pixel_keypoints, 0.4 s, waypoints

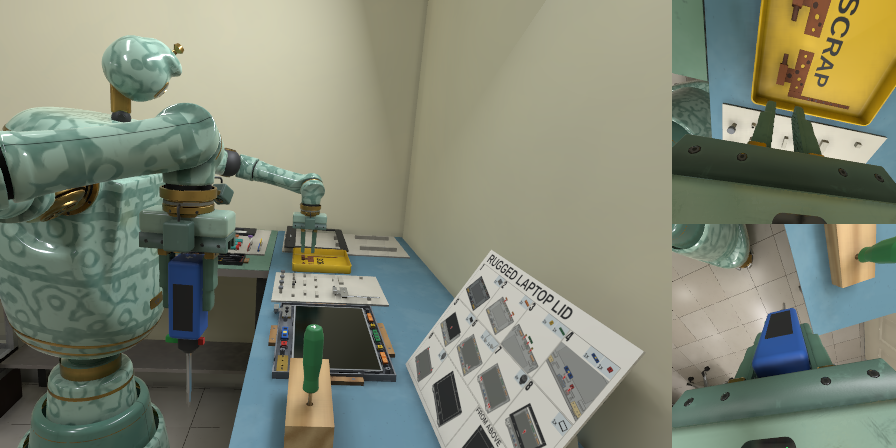R -197 100 606, -7 98 21, 100 7 -3, 42. L -94 84 1516, -8 97 22, 99 6 10, 22. Base. Camera 488, 7 -97 -21

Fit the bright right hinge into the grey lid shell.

R353478500334607499372612500 L492493398497550400483549400 B500500500
